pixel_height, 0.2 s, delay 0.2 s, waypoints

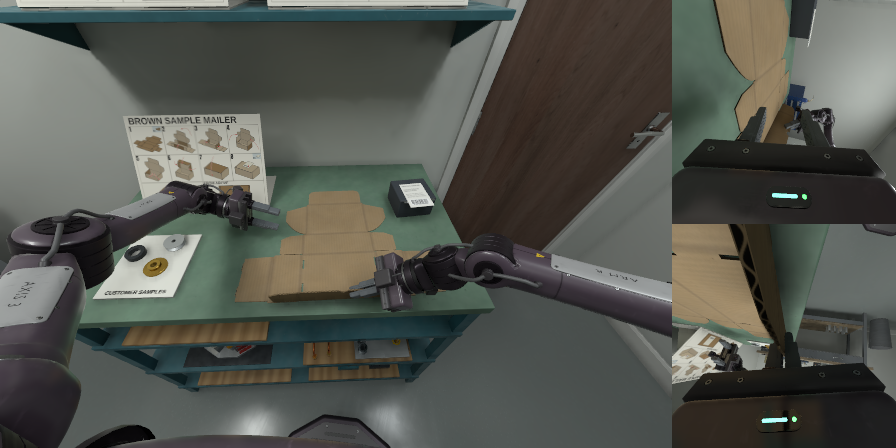R 46 515 278, -77 63 10, 5 22 -97, 3. L -175 494 493, 96 22 -14, 23 -97 1, 50. Base. Head 6 46. Camera 577, 0 72 69, 100 0 0

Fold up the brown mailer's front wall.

R354281061447500498498 L273218083500500500500 B500499500
